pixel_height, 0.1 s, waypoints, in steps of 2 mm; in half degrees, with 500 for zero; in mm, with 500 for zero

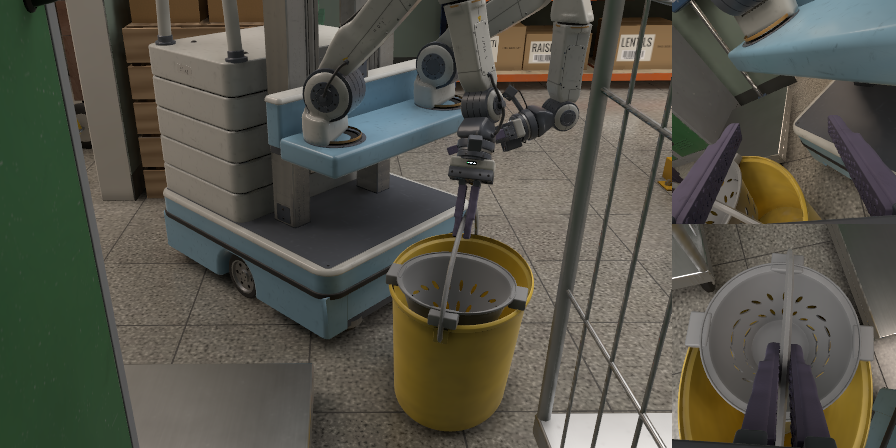R 230 544 1076, -18 85 -50, -94 0 34, 8. L 265 473 1343, -94 24 -23, -12 41 91, 80. Camera 925, 0 44 90, 100 1 0

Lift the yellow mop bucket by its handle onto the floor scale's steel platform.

R463211211500500499492 L458147226
